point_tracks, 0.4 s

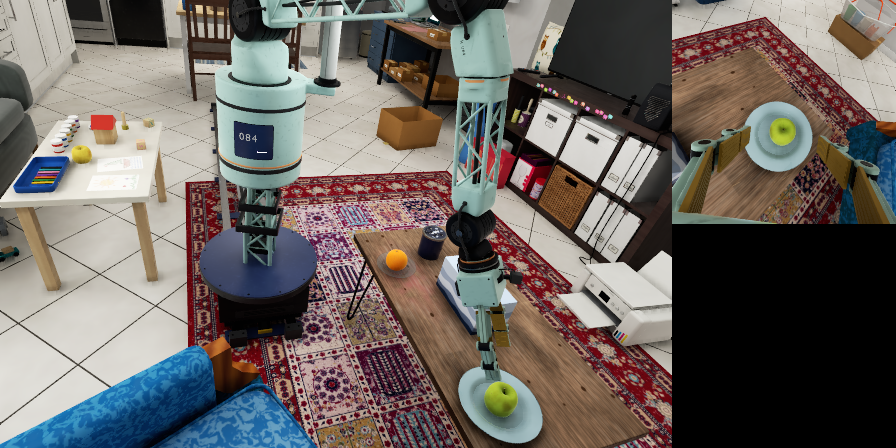R 395 322 975, 27 94 21, -50 32 -81, 126. Base. Camera 887, 12 -82 -56
0: (487.7, 310.8, 0.950)
1: (501.8, 338.4, 1.033)
2: (491.3, 373.5, 0.916)
base: (0.000, 0.000, 0.000)

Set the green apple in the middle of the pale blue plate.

0: (488.9, 289.3, 0.927)
1: (503.1, 318.0, 1.017)
2: (491.5, 354.5, 0.889)
